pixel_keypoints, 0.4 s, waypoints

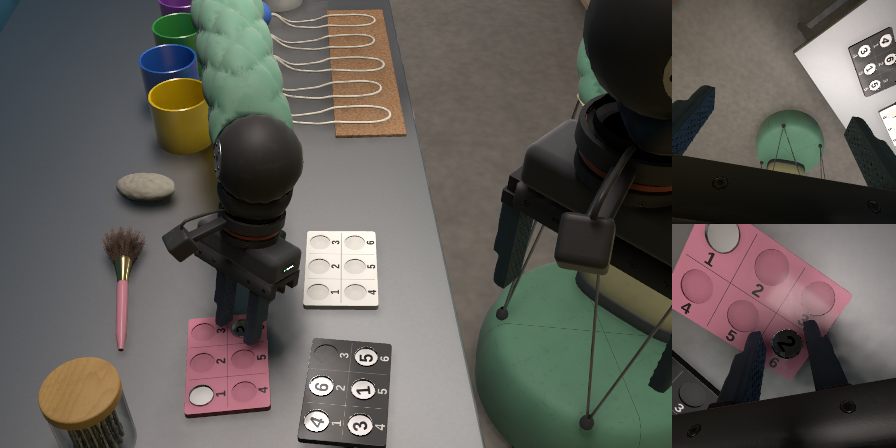R -110 112 831, -16 85 50, -79 -42 45, 33. L 163 60 485, 0 74 67, -68 -49 54, 110. Camera 1516, 0 -74 -67

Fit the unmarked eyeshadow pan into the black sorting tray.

R405500467413656469378621470 L793422500665558500835722500
